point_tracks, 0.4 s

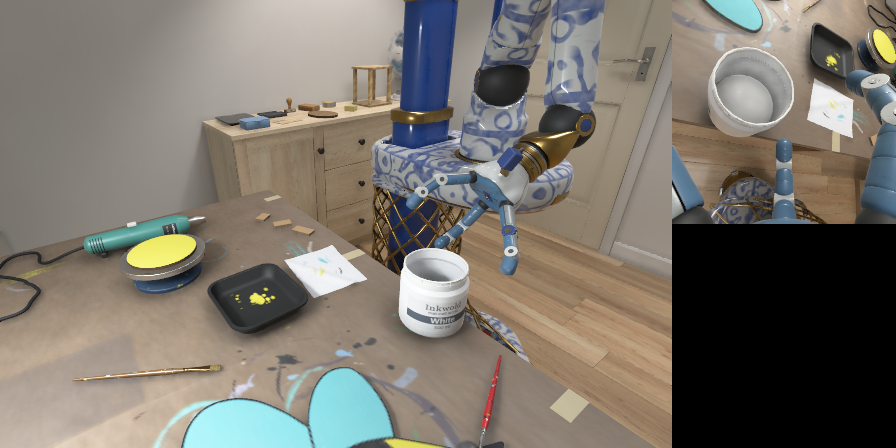R 165 16 565, -75 66 0, -41 -46 79, 131, tips 0 -111 126, 59 34 147, -36 21 147. Camera 400, -3 -89 -45
0: (501.2, 181.6, 0.565)
1: (477.5, 260.1, 0.505)
2: (414.2, 212.2, 0.625)
3: (0.000, -0.111, 0.126)
4: (0.059, 0.034, 0.147)
5: (-0.036, 0.021, 0.147)

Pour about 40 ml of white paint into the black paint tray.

0: (487.2, 217.1, 0.589)
1: (463.2, 296.0, 0.530)
2: (404.8, 243.3, 0.649)
4: (0.058, 0.034, 0.147)
